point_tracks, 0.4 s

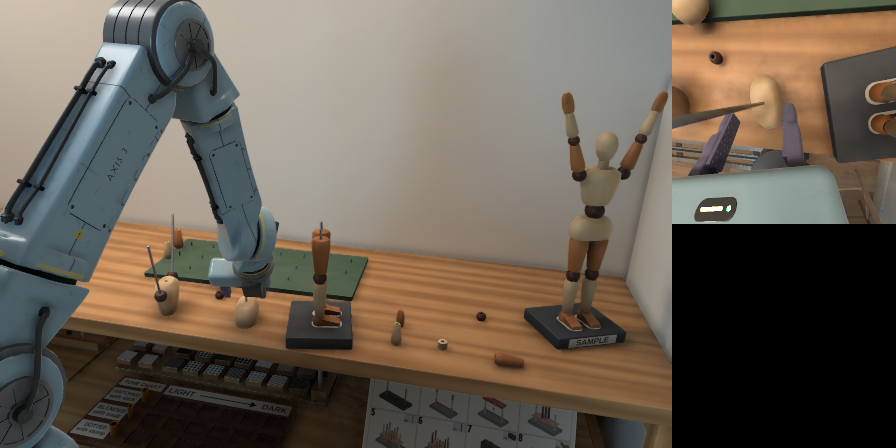R -142 125 1030, -1 57 82, 100 2 -1, 53. Camera 541, 2 -94 -34
0: (250.7, 256.9, 0.932)
1: (238.4, 290.2, 1.030)
2: (278.1, 291.2, 1.030)

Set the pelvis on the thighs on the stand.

0: (250.9, 263.0, 0.942)
1: (238.8, 295.5, 1.041)
2: (277.8, 296.4, 1.040)
